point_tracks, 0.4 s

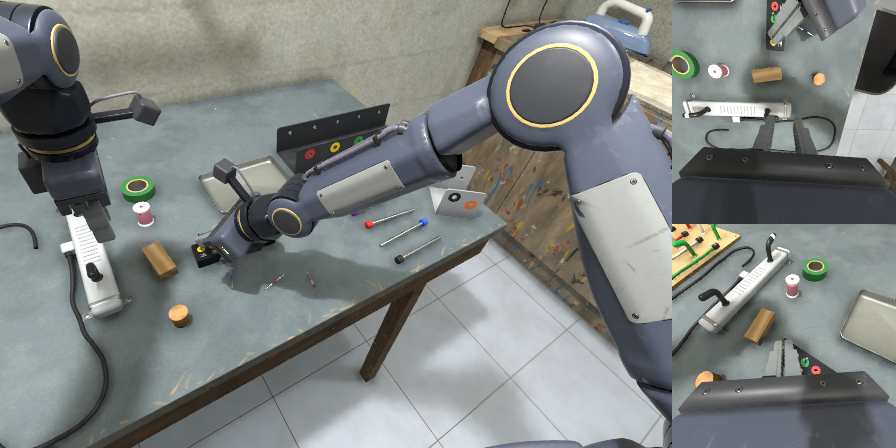R -223 25 627, -78 23 59, 33 -65 68, 2. L -305 -1 478, -13 69 71, 50 67 -55, 26. Camera 554, 14 -68 -72
0: (249.6, 221.7, 0.557)
1: (200.9, 242.2, 0.620)
2: (208.3, 233.3, 0.635)
10: (64.4, 145.0, 0.393)
11: (103.3, 234.6, 0.466)
12: (97.9, 210.9, 0.491)

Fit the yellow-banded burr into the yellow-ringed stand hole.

0: (250.0, 225.4, 0.563)
1: (202.1, 244.8, 0.627)
2: (208.7, 236.9, 0.641)
10: (64.6, 145.0, 0.393)
11: (103.4, 234.6, 0.466)
12: (98.0, 210.9, 0.491)
